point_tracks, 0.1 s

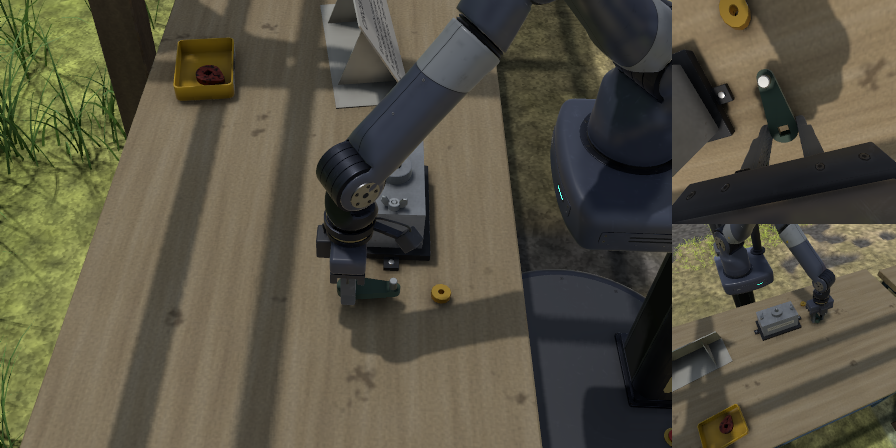R 19 89 1151, 0 66 75, -7 75 -66, 35. Base. Camera 958, -1 -66 -75
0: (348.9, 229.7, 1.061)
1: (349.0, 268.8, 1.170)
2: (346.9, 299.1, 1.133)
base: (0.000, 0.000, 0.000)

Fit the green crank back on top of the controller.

0: (351.9, 202.6, 1.035)
1: (351.2, 254.6, 1.131)
2: (350.5, 265.5, 1.118)
